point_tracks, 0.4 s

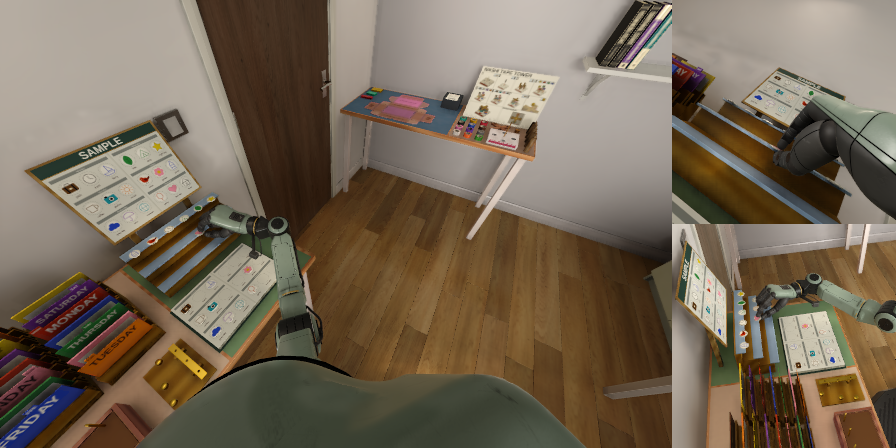R -446 24 803, -83 31 47, -54 -65 -53, 0, tips 20 43 149, 22 69 150, 8 52 89, -13 48 80. Base. Camera 722, 0 -67 -75
0: (226.0, 218.7, 0.747)
1: (207.0, 231.7, 0.808)
2: (202.1, 228.0, 0.798)
3: (0.020, 0.043, 0.149)
4: (0.022, 0.069, 0.150)
5: (0.008, 0.052, 0.089)
6: (-0.013, 0.048, 0.080)
base: (0.000, 0.000, 0.000)

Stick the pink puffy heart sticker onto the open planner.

0: (223.9, 218.1, 0.744)
1: (205.1, 231.3, 0.806)
2: (200.2, 227.6, 0.795)
3: (0.020, 0.043, 0.148)
5: (0.007, 0.052, 0.089)
